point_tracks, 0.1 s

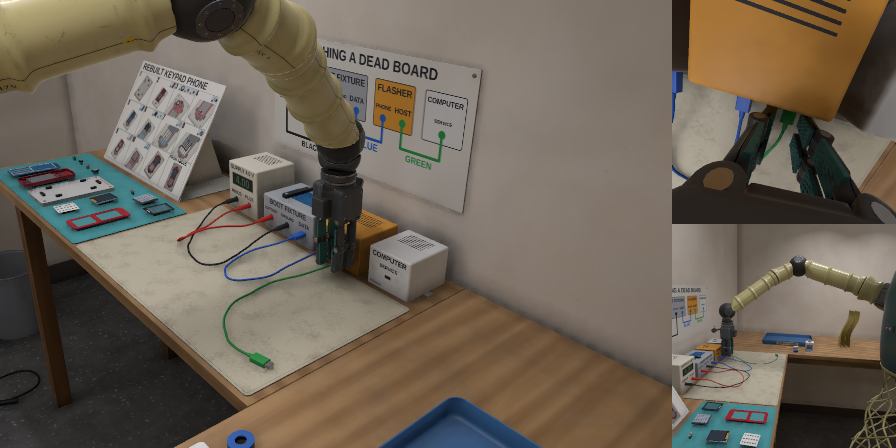R -2 61 1139, -4 91 42, 68 33 -65, 29. Camera 1371, 4 -91 -41
0: (336.5, 196.4, 1.089)
1: (325.3, 250.6, 1.155)
2: (343.0, 260.0, 1.123)

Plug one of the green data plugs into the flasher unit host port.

0: (336.4, 196.3, 1.088)
1: (324.0, 249.8, 1.156)
2: (344.3, 260.7, 1.120)
